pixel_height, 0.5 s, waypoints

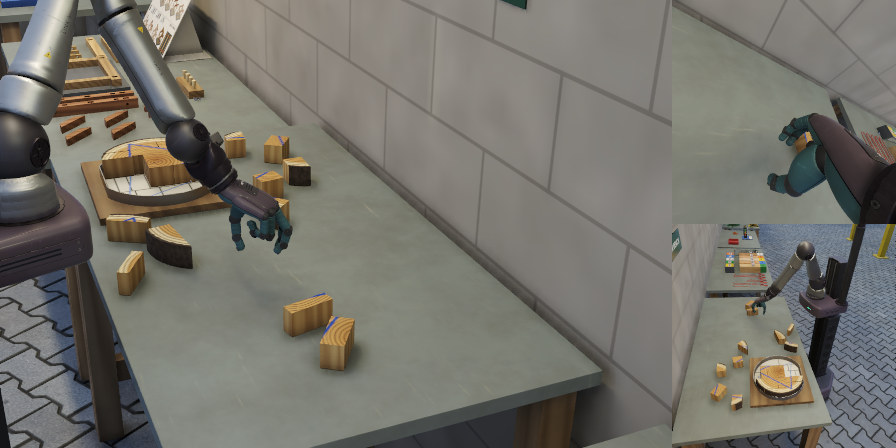R -134 785 1538, 2 100 0, 100 -2 -6, 53, tips 15 13 124, 24 81 125, 6 81 125, -10 40 67, -22 40 60. Base. Camera 892, 0 44 90, 100 -1 0

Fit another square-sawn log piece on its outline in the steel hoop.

R327297098500516500501t500500500i500500500m500501500r500500500l500500500 B500500500
